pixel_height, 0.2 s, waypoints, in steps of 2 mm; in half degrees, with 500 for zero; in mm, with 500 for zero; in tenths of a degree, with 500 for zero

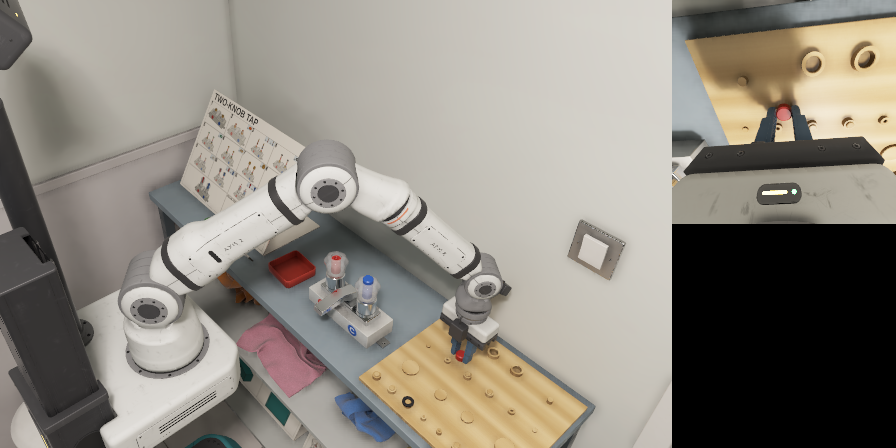R 289 996 832, -1 100 0, 66 1 -75, 22. Base. Camera 1873, 1 62 79, 100 -2 0

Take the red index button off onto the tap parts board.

R461352439499499500510 B500500500
